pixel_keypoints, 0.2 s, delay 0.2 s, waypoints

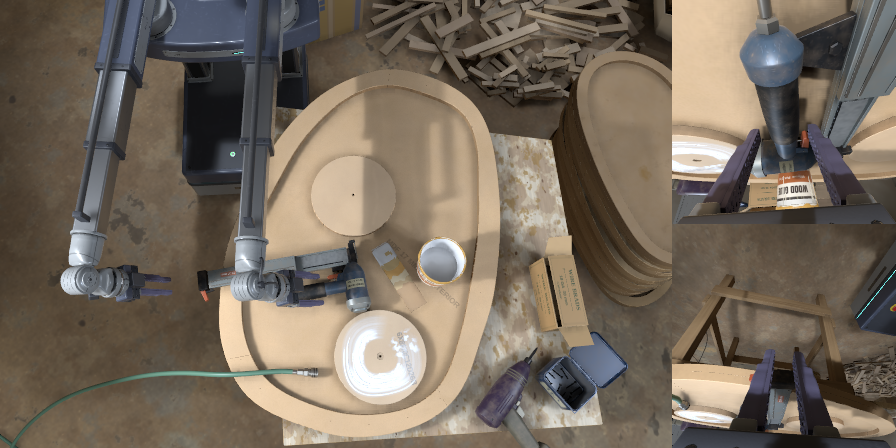R -433 159 1394, 52 15 84, -17 -94 28, 21. L -49 166 1380, 59 13 80, -17 -95 28, 57. Camera 1432, 0 -28 -96

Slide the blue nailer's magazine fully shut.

R291587500331603501330579500 L456594508478576514483621514
